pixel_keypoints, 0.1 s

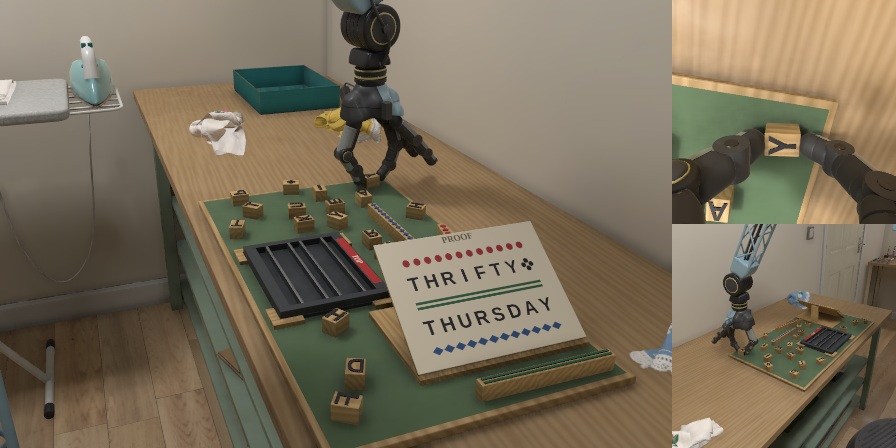R 69 -103 1294, 3 90 43, 88 -23 42, 27, tips 0 -28 176, 30 122 160, 0 23 178, -30 122 159. Camera 484, 1 -91 -41

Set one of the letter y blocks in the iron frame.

R533322496527413498541409494t500504499i500496503m500494498r500492506
